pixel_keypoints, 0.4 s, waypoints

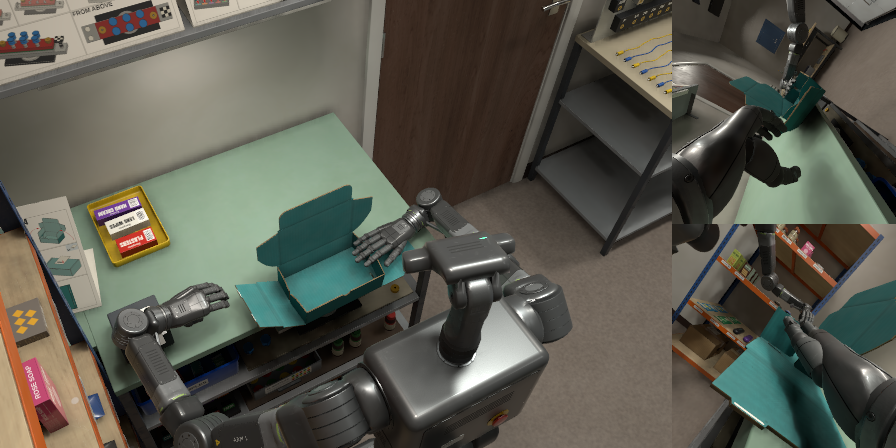R 113 111 1840, -51 78 36, -56 2 -83, 29, tips 56 104 74, 27 142 98, 4 153 102, -17 145 98, -40 122 86. L -299 209 1642, 27 12 96, -84 52 17, 59, tips 15 -10 124, 21 -84 125, 4 -84 126, -13 -85 122, -28 -87 109. Base. Camera 2360, 2 -62 -78

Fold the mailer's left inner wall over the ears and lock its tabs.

R563511503544563501537564505i501497503m500499501r500500500l498494505 L369631521379637520402617520t500500500i500501501m500500500r500500500 B500500500
